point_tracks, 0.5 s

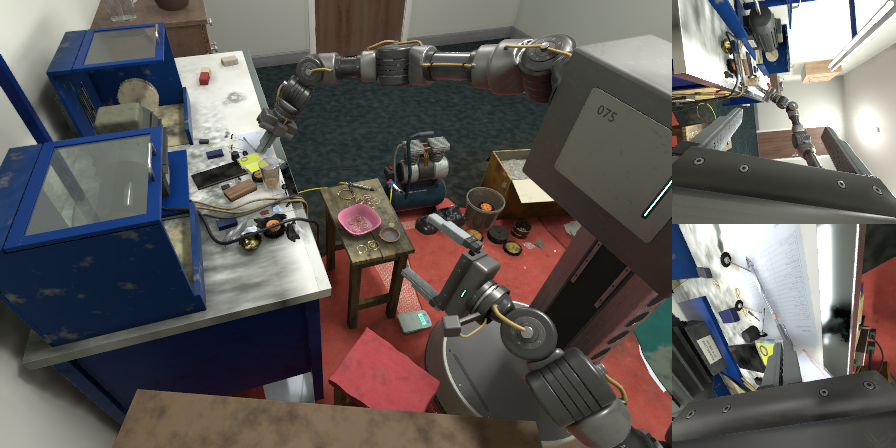R -231 -232 1219, -57 70 42, 75 23 62, 1. L 149 43 679, -62 -56 55, 26 -81 -53, 110. Camera 1456, 0 -70 -72
0: (280.5, 116.7, 1.168)
1: (257.7, 147.0, 1.213)
2: (263.7, 149.4, 1.226)
10: (477.7, 293.5, 0.613)
11: (435.9, 217.1, 0.644)
12: (407.5, 275.2, 0.713)

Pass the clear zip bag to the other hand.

0: (281.1, 105.7, 1.144)
1: (257.9, 137.2, 1.189)
2: (263.6, 139.6, 1.201)
10: (477.8, 293.5, 0.613)
11: (436.0, 217.0, 0.644)
12: (407.5, 275.2, 0.713)
